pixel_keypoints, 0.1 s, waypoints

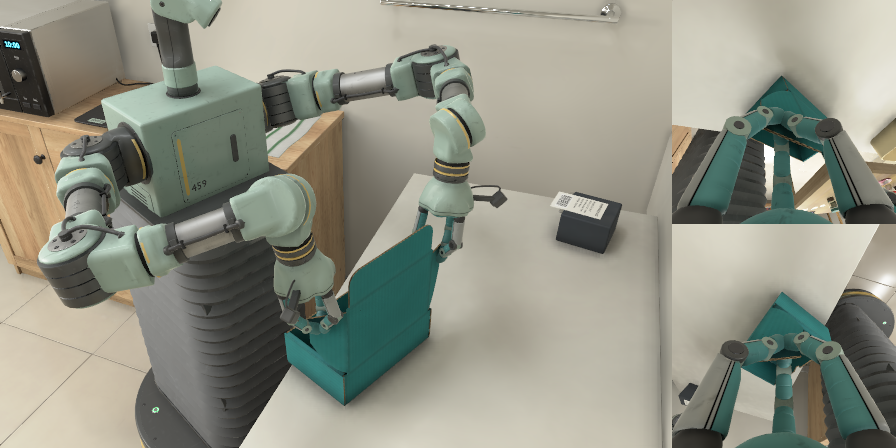R -25 158 950, 21 78 59, -76 -25 60, 0, tips 0 -7 145, 6 3 145, -8 5 146. L 187 56 1092, -6 91 42, 48 39 -78, 0, tips 0 4 145, 8 -3 146, -7 -8 145. Base. Camera 848, -3 -83 -56

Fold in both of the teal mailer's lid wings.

R464558511492649501478632517t500517489i476487480m526485480 L604451503604550495587539504t500481487i473513479m520517483 B500500500
